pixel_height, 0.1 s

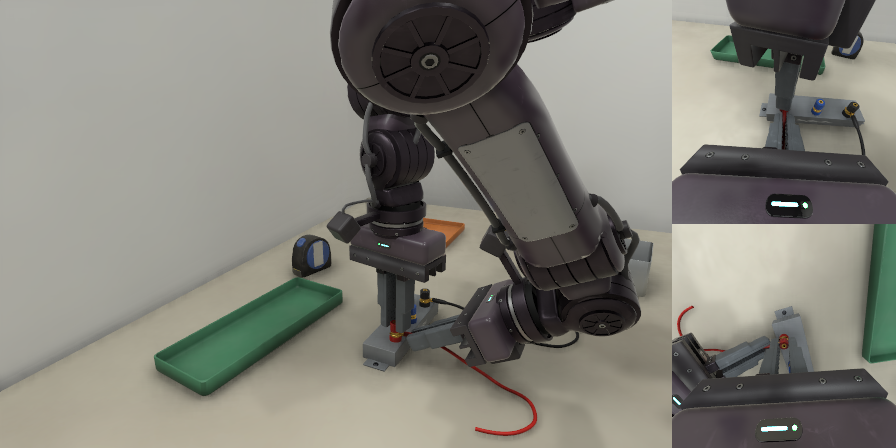R 66 305 535, 0 100 0, -74 0 67, 13. L 95 324 517, -74 50 45, 52 0 86, 5. Base. Camera 358, -1 31 95, 100 3 0

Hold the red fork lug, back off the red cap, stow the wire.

R395317053500449500487 L420337033500500500495 B500500500
